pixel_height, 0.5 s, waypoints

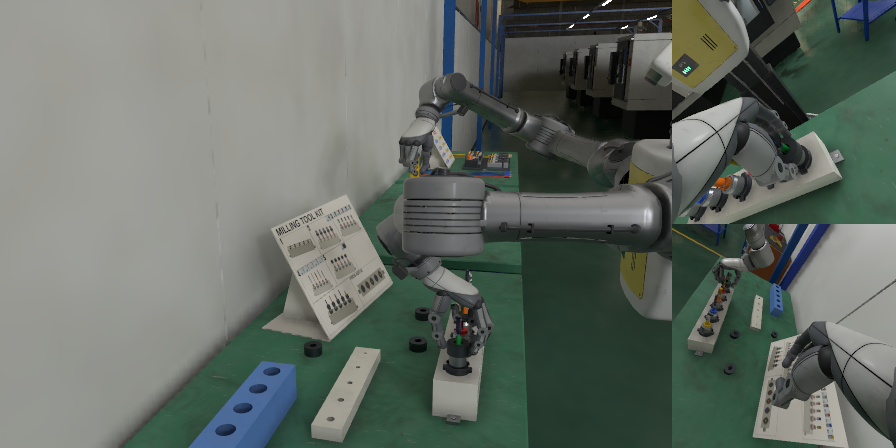R 213 271 1548, 0 100 0, -65 0 -76, 8, tips 17 34 123, 18 68 124, 7 47 80, -11 43 71. L 216 498 1007, 0 100 -1, -98 0 19, 40, tips 14 -23 134, 26 -79 135, 7 -79 135, -11 -44 68. Base. Camera 627, -1 25 97, 100 2 0

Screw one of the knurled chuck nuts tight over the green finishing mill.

R417173355500500500501t500500500i499500500m500500500r500500500 L457343129500427500499t500499500i499502500m500501500r500500504 B500500500
